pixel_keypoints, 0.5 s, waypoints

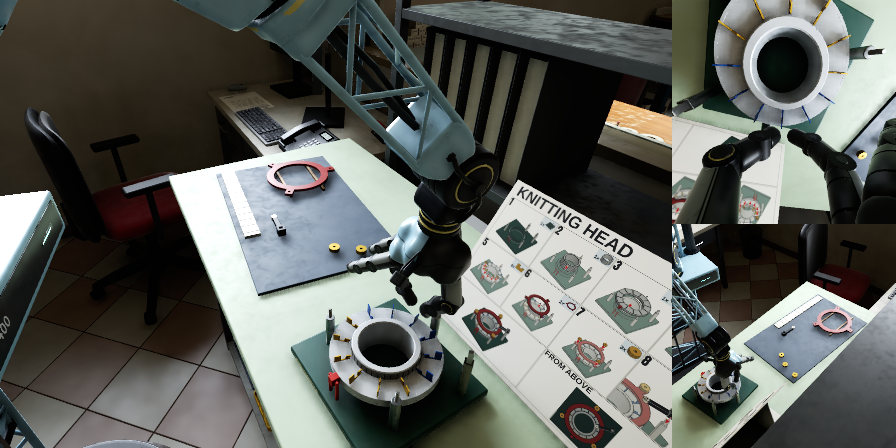R 142 130 710, -2 73 68, -73 -48 49, 8, tips 0 -17 176, 30 125 157, 0 14 178, -30 125 157. Base. Camera 632, 0 -82 -57

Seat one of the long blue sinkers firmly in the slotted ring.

R592561524588637520572621523t500500499i500499501m500500500r500501500 B500500501
